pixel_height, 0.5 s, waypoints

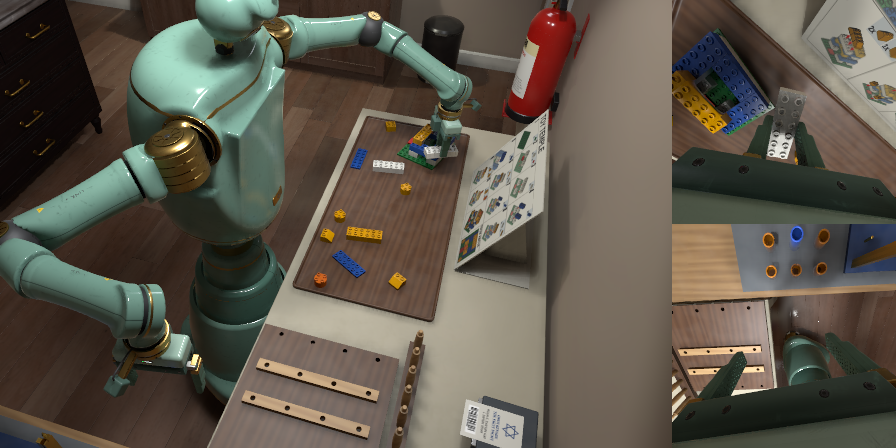R -273 865 457, 0 100 0, -99 0 11, 110. L 338 987 1281, 0 100 1, 15 1 -99, 31. Base. Camera 1091, 2 72 70, 100 -2 0

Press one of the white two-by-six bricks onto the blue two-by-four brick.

R165380225 L443132113500435500490 B500500500
